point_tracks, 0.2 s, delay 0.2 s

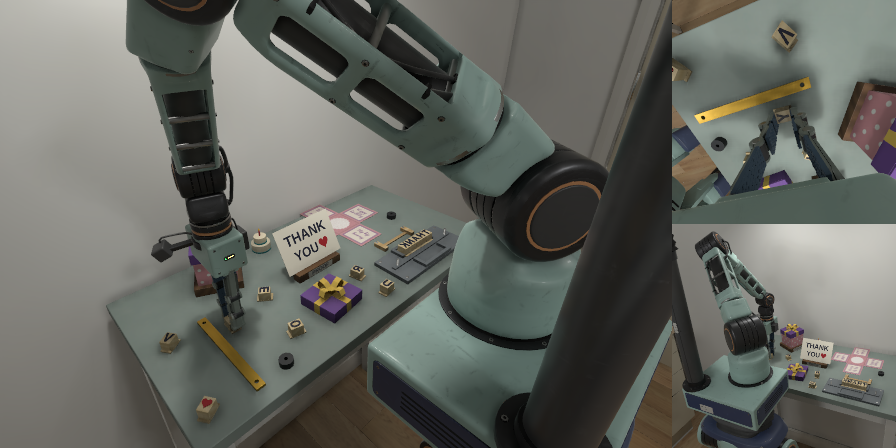R -191 165 721, 4 86 51, -64 -37 67, 23. Base. Camera 1358, -3 -86 -51
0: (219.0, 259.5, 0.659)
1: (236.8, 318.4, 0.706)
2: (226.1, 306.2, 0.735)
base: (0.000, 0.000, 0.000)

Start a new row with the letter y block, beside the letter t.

0: (216.1, 238.8, 0.640)
1: (231.7, 297.5, 0.694)
2: (226.4, 292.0, 0.708)
